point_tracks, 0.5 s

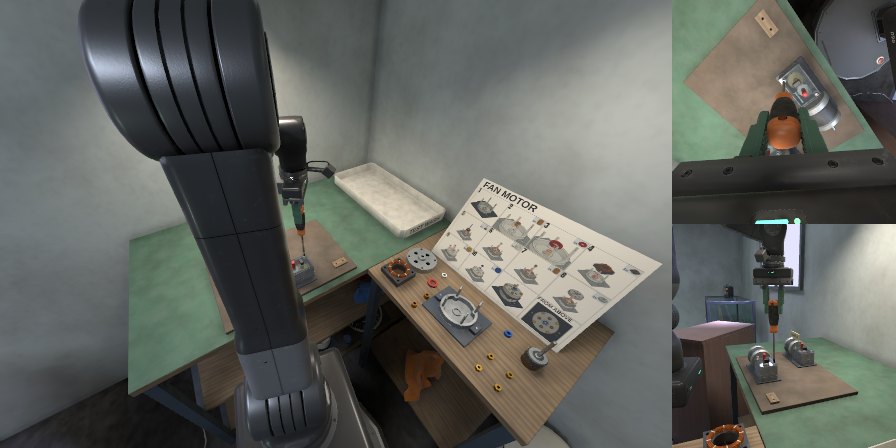R -102 -25 686, 0 75 66, -4 66 -75, 31. Camera 1528, 0 -75 -66
0: (293.7, 176.0, 0.607)
1: (299.7, 208.3, 0.705)
2: (296.8, 219.9, 0.667)

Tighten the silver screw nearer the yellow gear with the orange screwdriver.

0: (293.6, 175.6, 0.607)
1: (299.1, 211.4, 0.694)
2: (297.4, 215.9, 0.679)
